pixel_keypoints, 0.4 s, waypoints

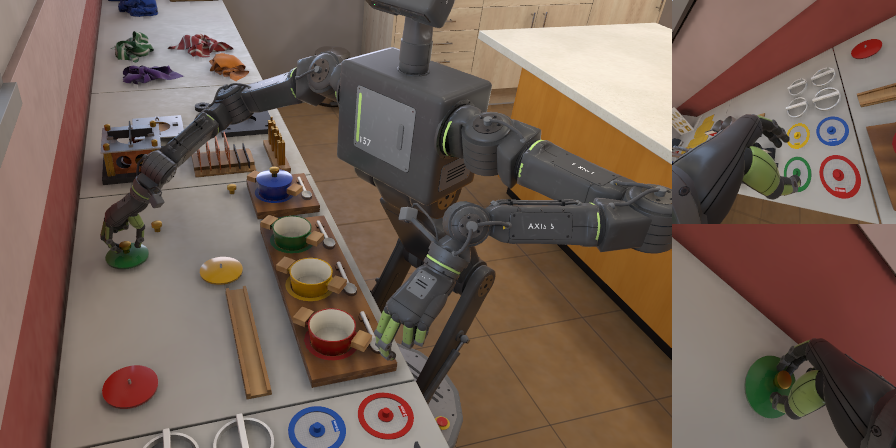R -517 52 1477, -3 81 58, -94 16 -29, 32, tips 15 23 124, 24 71 125, 6 71 125, -10 40 62, -22 40 55. L 109 191 984, -4 83 56, 73 -36 58, 52, tips 15 -13 124, 24 -81 126, 6 -80 125, -10 -40 66, -22 -39 60. Base. Camera 936, 4 -83 -56

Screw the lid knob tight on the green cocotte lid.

R283469501302521508281538491t500500500i500500500m501501500r500500503l500500503 L572588500t500500500m500500500r500500500l500500500 B500500500
